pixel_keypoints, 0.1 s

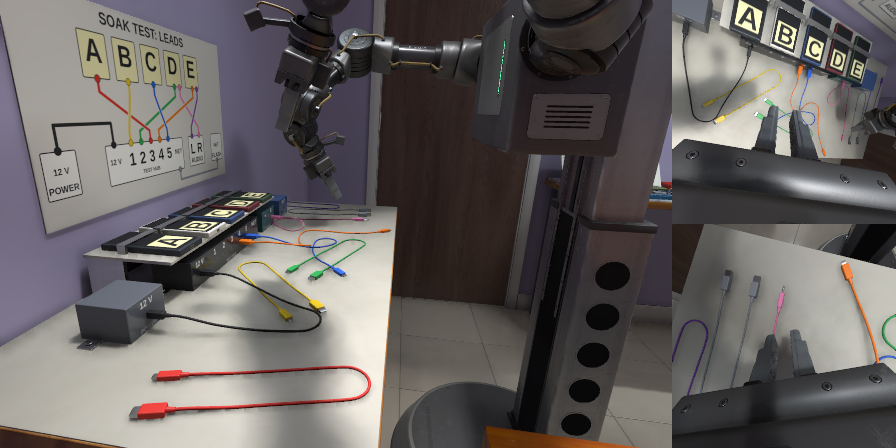R -1 -88 1104, 45 79 42, 35 28 -90, 18. L -86 -174 637, -35 73 58, 16 -56 81, 16. Base. Camera 321, 2 -96 -29

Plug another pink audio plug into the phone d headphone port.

R486403535505453521506456520 L470238500 B500500500
